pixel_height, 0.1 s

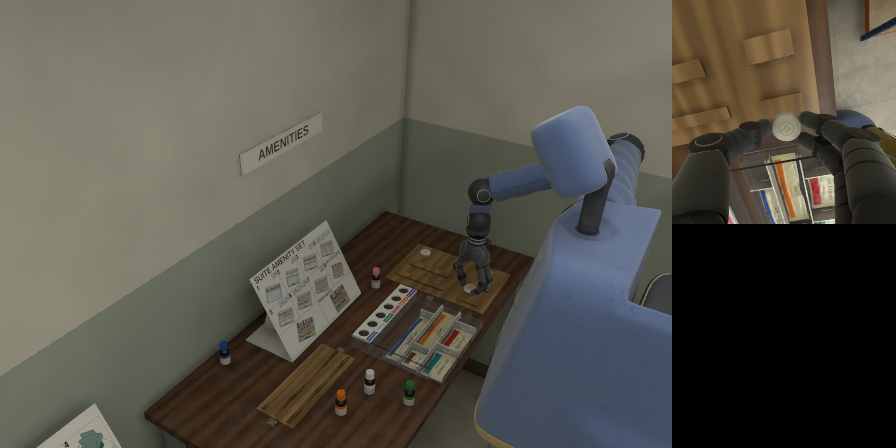R 466 1283 1725, 0 100 2, 65 1 -76, 33, tips 0 -27 176, 15 29 178, -15 29 177. Base. Camera 1365, 0 52 86, 100 0 0

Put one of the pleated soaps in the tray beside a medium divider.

R469293082498485500485t500509498i500493498m500493498 B500500500
